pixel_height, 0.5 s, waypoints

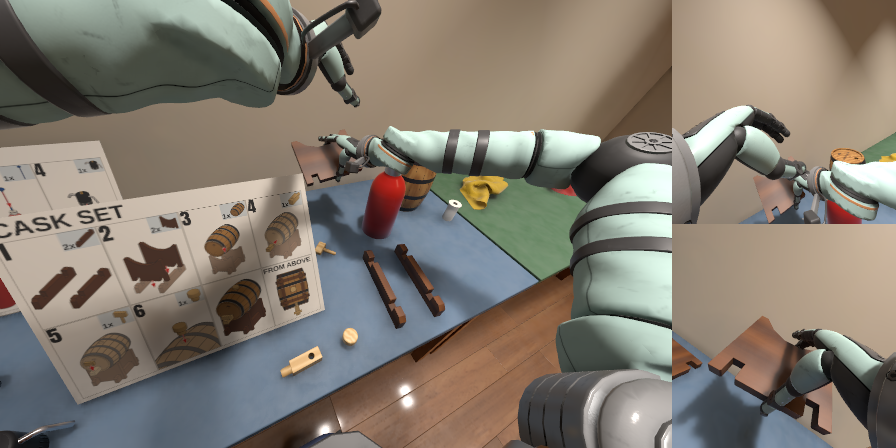R 13 283 517, -41 87 29, -39 -45 80, 81, tips 6 -1 105, 21 112 91, 4 101 102. L 24 71 358, 62 60 50, 24 46 -85, 40, tips 13 -13 105, 18 -65 105, 4 -66 105. Base. Head -24 32. Camera 489, 6 69 72, 100 -9 0

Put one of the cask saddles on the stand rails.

R332150252529469491499t500519502i500500500m501479504 L328086405468479484501t500500500i500501500m500500500
